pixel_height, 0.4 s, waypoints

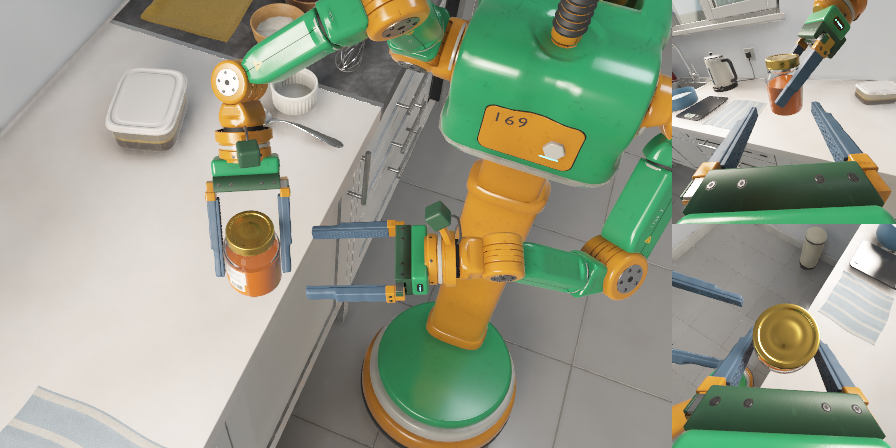R -84 755 469, 6 75 -66, -100 0 -9, 72. L -1 752 473, -98 16 6, 6 1 100, 80. Camera 972, 2 82 58, 100 -3 0

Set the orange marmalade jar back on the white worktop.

R198222223500530500490 L334260222500501500500
